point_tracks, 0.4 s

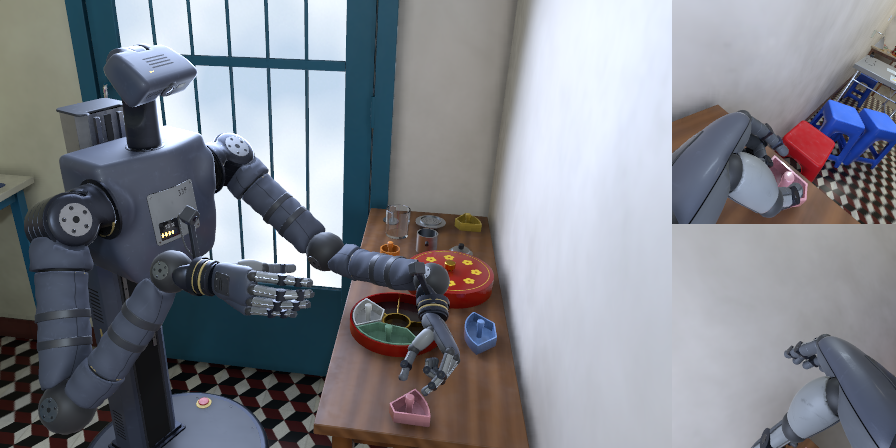R -64 87 949, 96 1 29, 28 17 -94, 96, tips 15 -12 123, 21 106 124, 4 106 125, -13 107 122, -28 104 102. L 147 288 1062, -60 76 -27, -69 -32 65, 22, tips 15 -21 124, 15 -73 126, 7 -43 74, -10 -40 66, -21 -39 60. Camera 786, 1 -90 -43
0: (221.6, 277.3, 0.914)
1: (288.5, 267.4, 1.004)
2: (304.1, 285.8, 0.894)
3: (0.015, -0.012, 0.123)
4: (0.021, 0.106, 0.124)
5: (0.004, 0.106, 0.125)
6: (-0.013, 0.107, 0.122)
7: (-0.028, 0.104, 0.102)
10: (450.7, 327.5, 1.094)
11: (406.3, 374.7, 1.075)
12: (424.2, 385.9, 1.048)
13: (0.015, -0.021, 0.124)
14: (0.015, -0.073, 0.126)
15: (0.007, -0.043, 0.074)
16: (-0.010, -0.040, 0.066)
17: (-0.021, -0.039, 0.060)

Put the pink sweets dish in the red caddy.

0: (221.6, 277.2, 0.914)
1: (288.5, 267.3, 1.004)
2: (304.1, 285.6, 0.894)
10: (449.9, 331.1, 1.095)
11: (406.7, 379.1, 1.075)
12: (422.8, 389.2, 1.050)
13: (0.015, -0.025, 0.124)
14: (0.014, -0.067, 0.125)
15: (0.007, -0.044, 0.073)
